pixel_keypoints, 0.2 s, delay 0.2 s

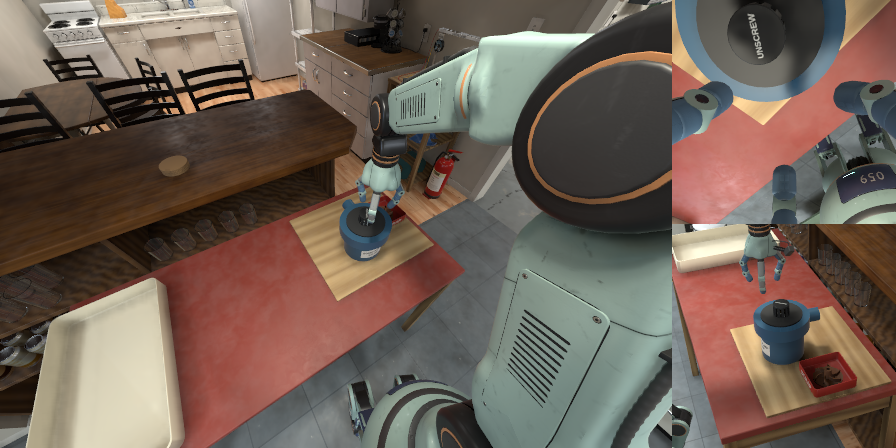R 107 -48 620, -1 63 78, 67 58 -46, 72, tips 0 -44 147, 38 21 147, -38 22 146. Base. Camera 731, 0 -63 -78

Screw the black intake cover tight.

R545420496527461494550486499i501500500m500500500 B500500500
